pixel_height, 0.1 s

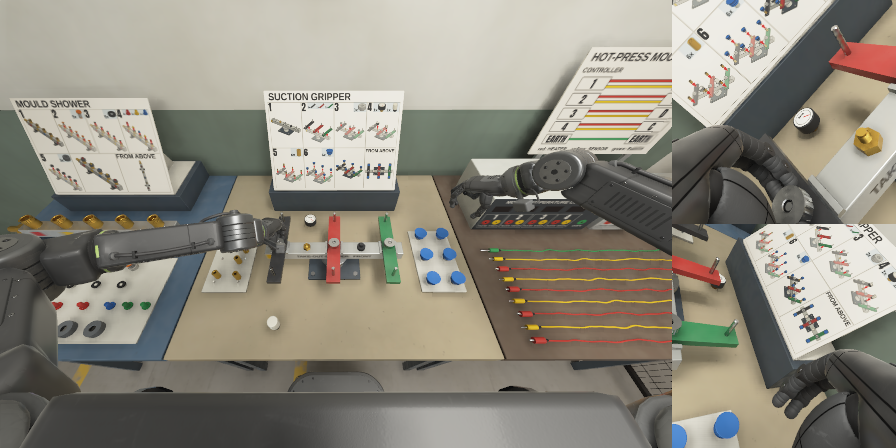R 327 428 381, 0 100 0, -64 0 76, 40, tips 13 13 105, 20 65 106, 5 65 105, -9 34 55, -18 33 50. L -162 530 344, 1 100 -1, -17 -1 -99, 25, tips 12 -22 104, 20 -59 105, 5 -60 105, -8 -34 54, -18 -33 49. Base. Head 0 52. Camera 650, 0 79 61, 100 0 0

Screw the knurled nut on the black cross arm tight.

R463208221t500500500i500500500m500500500r500500500l500500500 L277242119501515501484t502484496i499506499m500506498r500500499l501500499 B500500500 E501499
